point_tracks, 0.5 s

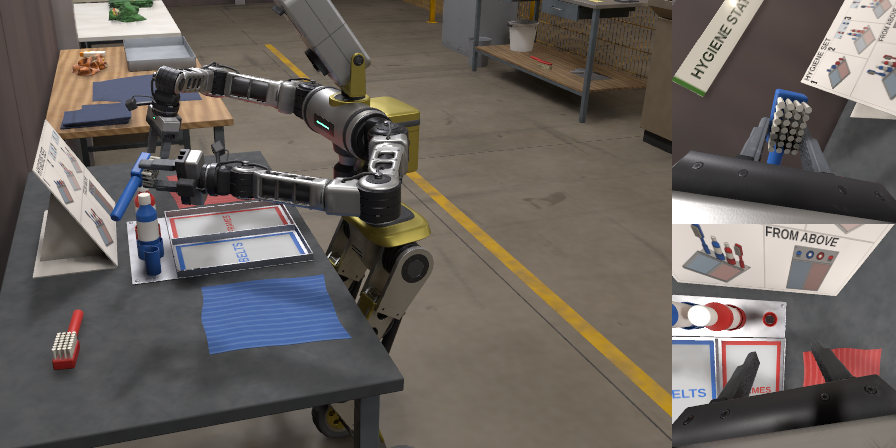R -469 -180 1985, -26 86 44, -51 -51 69, 72. L -393 -104 1580, -99 -9 11, 0 76 66, 40. Base. Camera 1680, 0 -91 -40
0: (163.2, 112.1, 1.932)
1: (162.3, 162.4, 1.953)
2: (150.0, 146.8, 2.017)
10: (202.3, 177.7, 1.567)
11: (148.7, 184.3, 1.599)
12: (144.0, 161.4, 1.560)
base: (0.000, 0.000, 0.000)

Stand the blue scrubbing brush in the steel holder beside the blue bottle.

0: (163.2, 112.1, 1.932)
1: (162.2, 162.3, 1.953)
2: (149.9, 146.7, 2.017)
10: (203.5, 177.3, 1.643)
11: (149.1, 177.9, 1.658)
12: (145.6, 170.5, 1.609)
